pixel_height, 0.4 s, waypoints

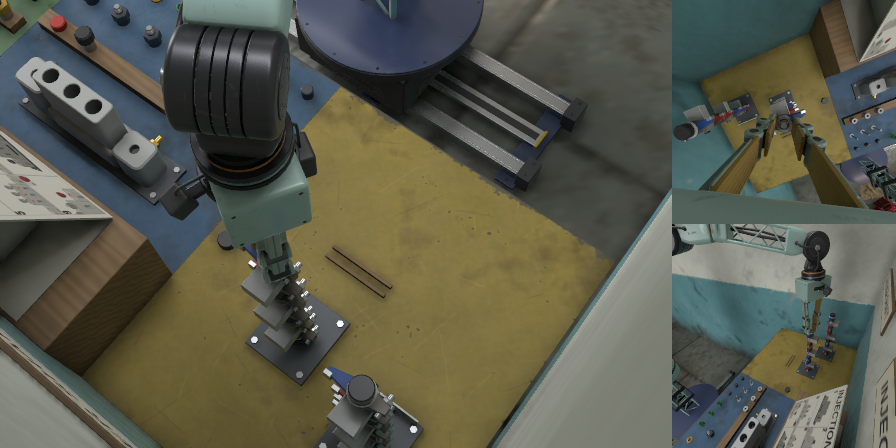R -127 882 355, -4 100 -2, -37 0 93, 32. Camera 1223, -5 91 40, 100 6 0

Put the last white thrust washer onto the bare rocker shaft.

R268251339500500500515
